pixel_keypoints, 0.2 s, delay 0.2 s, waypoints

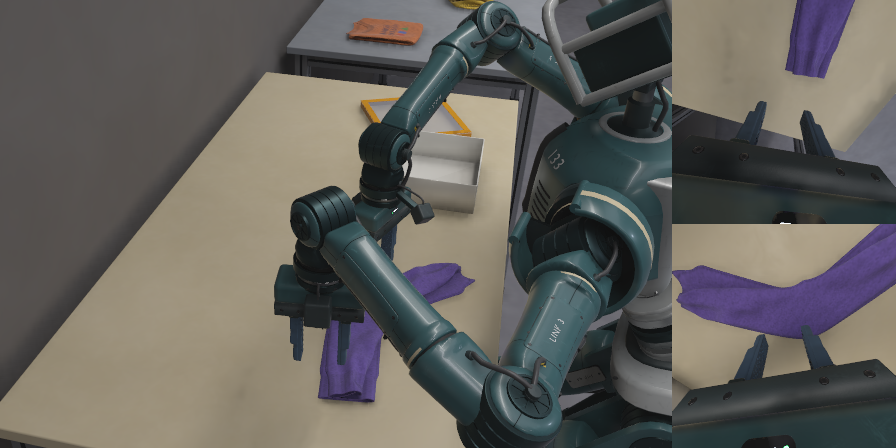R 68 61 1253, -1 84 55, -56 45 -70, 46. L -21 166 1013, -3 84 55, 99 8 -8, 46. Base. Camera 818, 3 -84 -55

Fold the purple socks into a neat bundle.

R535463494545545492519571496 L480580488504692489453686489 B500500500
